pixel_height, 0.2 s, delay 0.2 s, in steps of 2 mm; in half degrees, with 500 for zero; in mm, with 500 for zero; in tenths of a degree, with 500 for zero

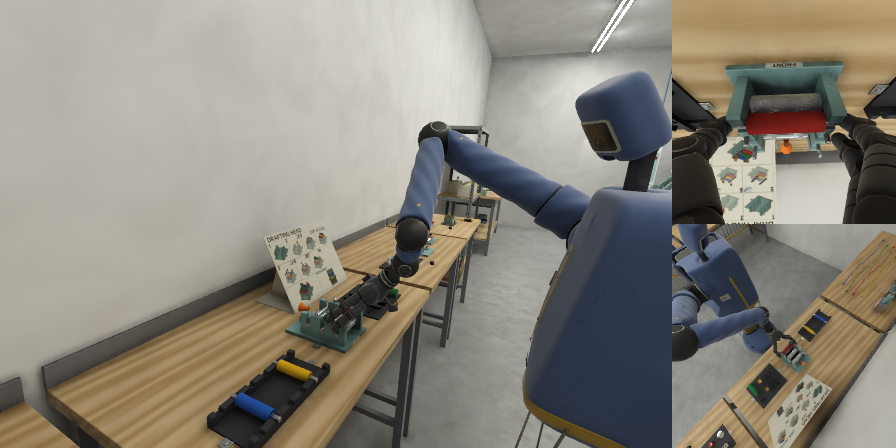R 64 510 1001, -57 77 30, -54 -7 -84, 133, tips 0 -77 177, 15 79 177, -15 78 180. Base. Camera 1455, 1 21 98, 100 -5 0

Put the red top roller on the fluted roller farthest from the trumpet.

R347312473500500500506t500496500i500504500m500502500 B500500500
